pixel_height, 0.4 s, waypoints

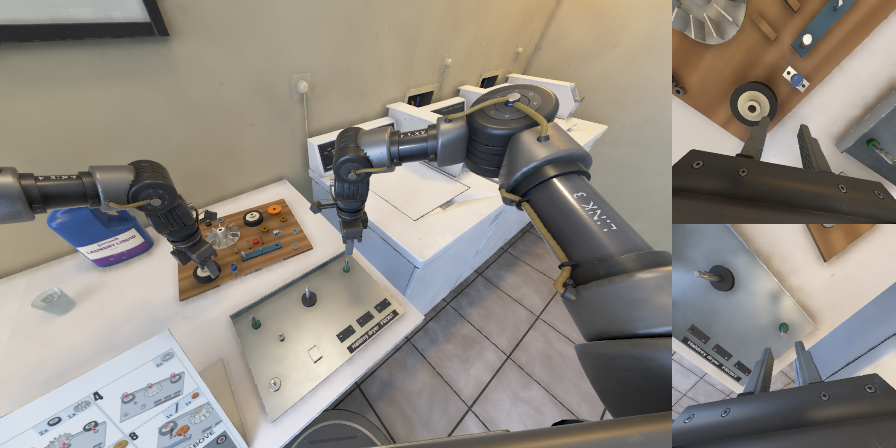R 34 485 417, 0 100 0, -10 0 99, 31. L -361 533 370, 1 100 0, 85 -1 -53, 40. Base. Camera 613, 0 69 72, 100 0 0

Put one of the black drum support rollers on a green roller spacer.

R347245128500501500500 L200262066501501501500 B500500500
